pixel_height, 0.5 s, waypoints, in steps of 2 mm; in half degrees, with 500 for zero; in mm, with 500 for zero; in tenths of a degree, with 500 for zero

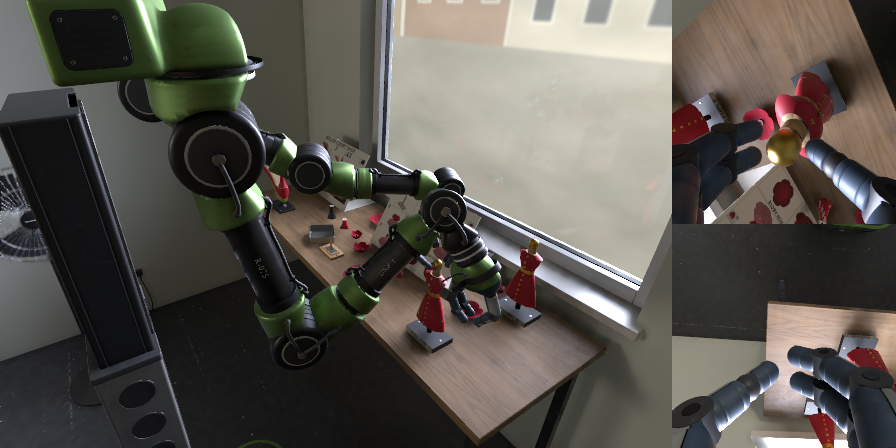R 255 550 602, 13 98 11, -66 0 75, 7, tips 0 -13 145, 12 11 146, -12 11 147. L 271 657 939, 30 95 -1, -95 30 5, 33, tips 0 25 146, 12 -25 147, -12 -25 147. Base. Camera 1737, -1 49 87, 100 2 0

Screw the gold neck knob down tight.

R471316594500500500501t500500500i500500501m500500500 L437262540499359500501t500500500i500500500m500500500 B500500500
